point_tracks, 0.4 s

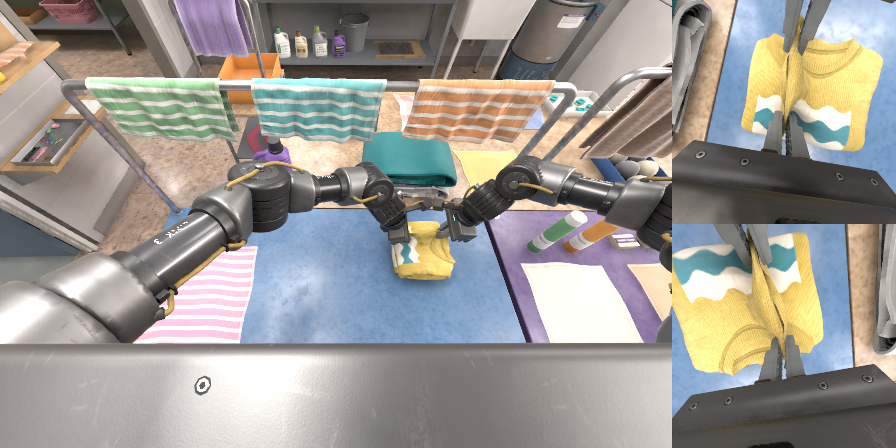R 319 28 773, -17 41 90, 0 -91 41, 7. L 211 31 767, 46 37 81, -2 92 -40, 7. Base. Head 0 58. Camera 1626, 0 -53 -85
0: (464.7, 215.2, 0.665)
1: (440.5, 236.4, 0.767)
2: (439.0, 228.3, 0.778)
10: (394.1, 218.2, 0.670)
11: (405.1, 237.5, 0.762)
12: (404.3, 229.2, 0.772)
base: (0.000, 0.000, 0.000)
head: (-0.001, 1.013)

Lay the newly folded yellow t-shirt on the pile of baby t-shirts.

0: (464.3, 215.0, 0.669)
1: (440.2, 235.8, 0.771)
2: (438.8, 227.9, 0.782)
10: (393.6, 217.7, 0.674)
11: (404.6, 236.8, 0.766)
12: (403.8, 228.8, 0.777)
